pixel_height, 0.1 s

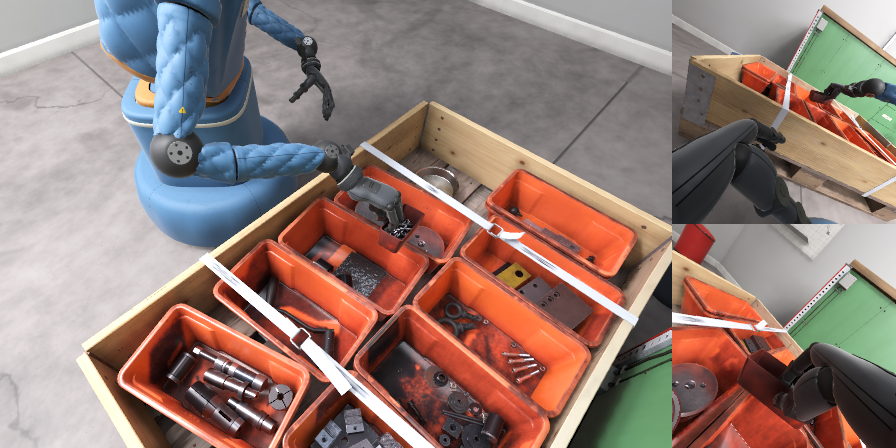R 129 722 546, 26 94 -22, 87 -33 -36, 0, tips 18 41 122, 24 56 125, 6 53 125, -13 51 121. L -84 753 1037, -42 44 -79, -90 -13 41, 96, tips 17 13 122, 29 -106 123, 6 -107 125, -18 -107 121. Camera 965, 0 80 60, 100 0 0

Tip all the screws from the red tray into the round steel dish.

R398200271493492505500t502524489i499484493m500491495r500498499 L308105211
